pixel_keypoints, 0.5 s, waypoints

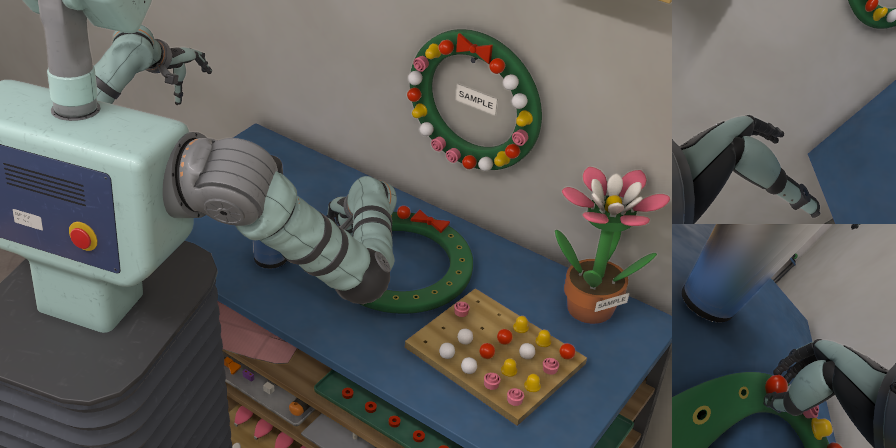R 13 16 2032, 3 68 74, -50 -63 60, 23, tips 13 20 105, 20 55 105, 3 56 105. L -294 -286 2027, 14 62 77, -53 71 -47, 81, tips 13 10 103, 18 -89 104, 3 -90 105. Base. Camera 2021, 0 -78 -63

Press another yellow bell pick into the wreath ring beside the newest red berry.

R513435481524514477510482486t500490499i499513500m500513500 L341225500 B500500500
